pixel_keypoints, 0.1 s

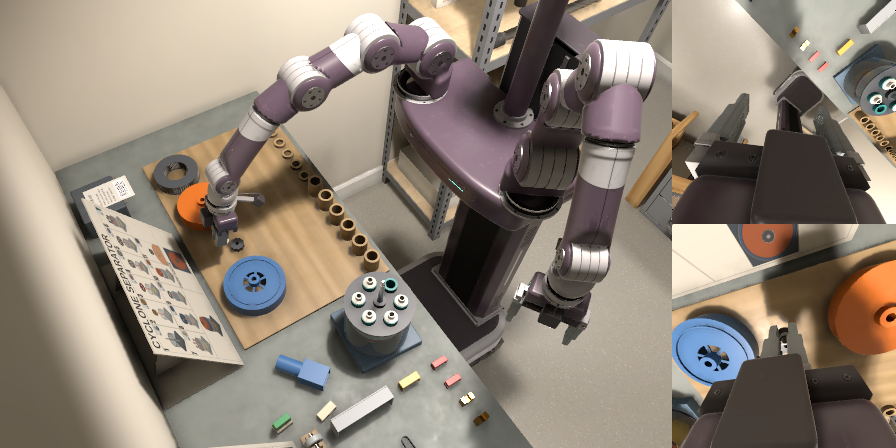R -288 35 1477, -18 62 76, -45 -74 50, 13. L 370 182 1085, -1 57 82, -90 -36 24, 94. Base. Camera 1313, 1 -57 -82

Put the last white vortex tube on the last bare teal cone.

R402474476402527480399518475 L722600500671629500732667500 B500500500
